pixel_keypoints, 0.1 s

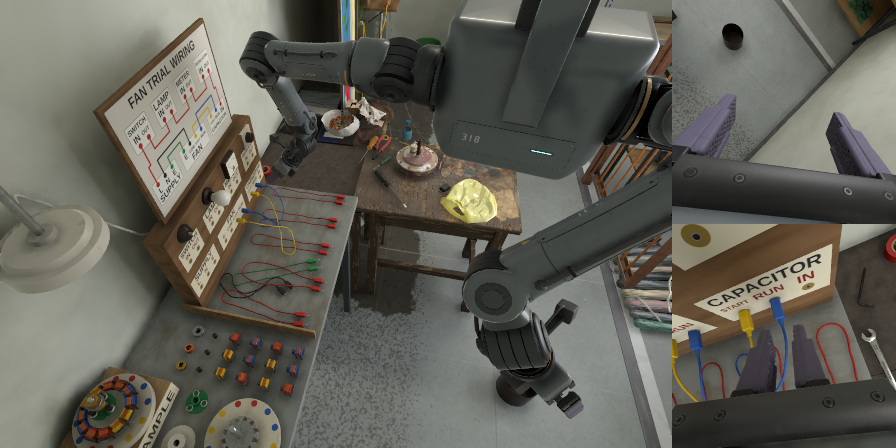R -232 -167 1354, -60 42 68, 36 -62 70, 21. L 347 259 620, 56 53 64, 38 53 -76, 94. Camera 1040, -4 -65 -76

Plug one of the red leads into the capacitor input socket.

R452399485436432492445424496 L691700500737779500682692500
